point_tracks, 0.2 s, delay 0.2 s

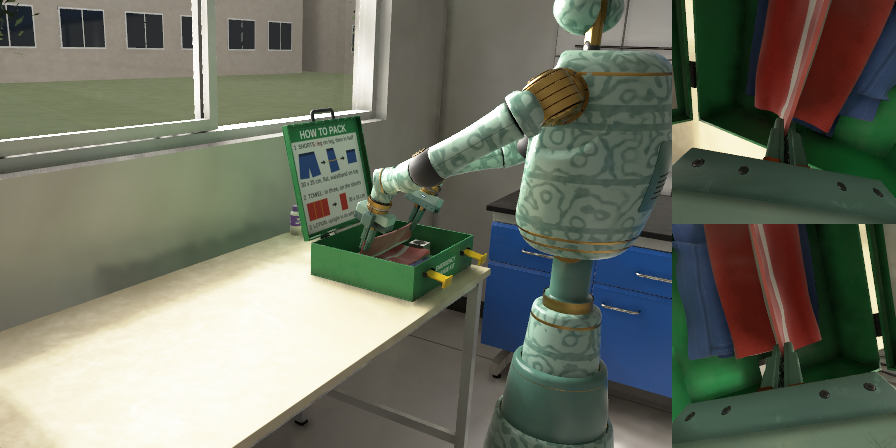R 243 6 2118, -42 89 18, -77 -45 45, 3. L 85 61 1907, -27 86 44, 77 46 -44, 3. Base. Camera 684, 3 -96 -27
0: (426.6, 191.6, 2.097)
1: (413.0, 226.5, 2.113)
2: (407.2, 223.3, 2.123)
10: (376.4, 208.4, 1.854)
11: (367.3, 245.9, 1.902)
12: (361.1, 242.2, 1.912)
base: (0.000, 0.000, 0.000)

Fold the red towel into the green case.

0: (432.5, 199.3, 2.091)
1: (419.5, 234.5, 2.105)
2: (414.3, 231.9, 2.114)
10: (382.6, 217.1, 1.848)
11: (374.4, 254.9, 1.894)
12: (368.9, 251.8, 1.903)
